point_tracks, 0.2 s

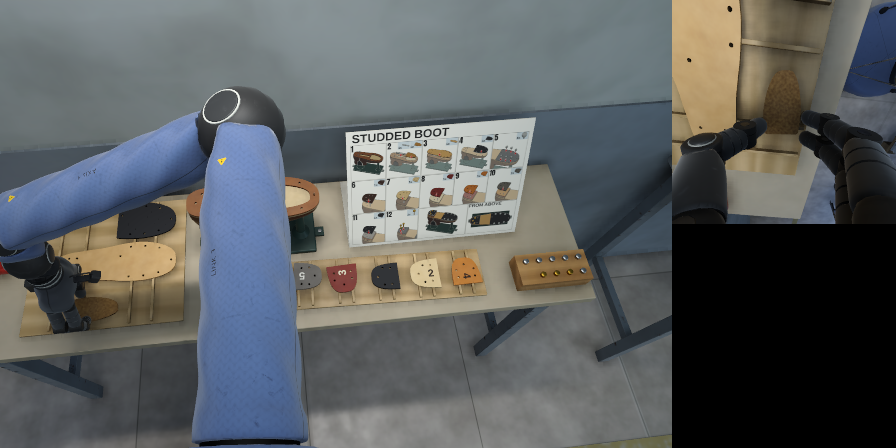R -565 180 1091, -12 47 88, 16 88 -44, 43, tips 0 -34 176, 15 32 178, -15 32 178. Base. Camera 1898, 2 -46 -89
0: (57.4, 285.7, 0.986)
1: (78.3, 291.5, 1.105)
2: (76.4, 319.1, 1.077)
3: (0.000, -0.034, 0.176)
4: (0.015, 0.032, 0.178)
5: (-0.015, 0.032, 0.178)
base: (0.000, 0.000, 0.000)

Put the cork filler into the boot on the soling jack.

0: (58.6, 286.5, 0.991)
1: (79.7, 292.2, 1.110)
2: (77.8, 319.8, 1.081)
3: (0.000, -0.034, 0.177)
